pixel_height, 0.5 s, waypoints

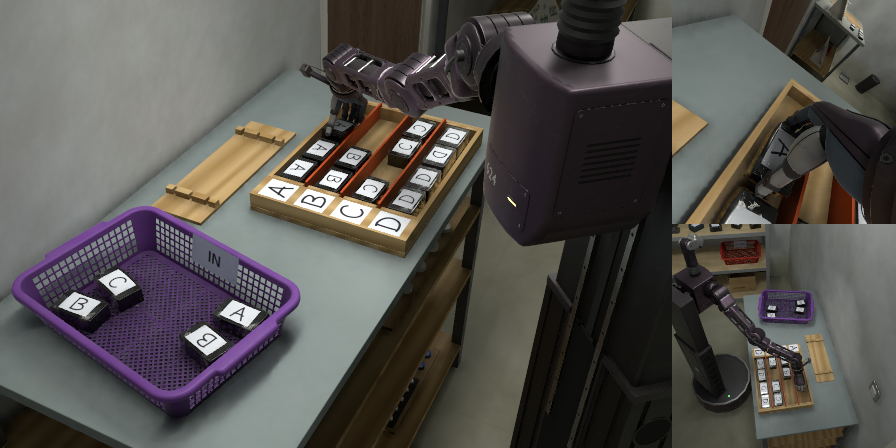R 10 875 1500, -21 97 -7, 44 16 88, 79, tips 12 -10 104, 17 82 106, 4 81 105, -11 81 102, -23 79 90. Base. Camera 924, 0 61 79, 100 -1 0

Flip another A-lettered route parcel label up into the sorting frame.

R338124050500500500485t499512503i499494501m500494500r501496500l500500500 B500500500
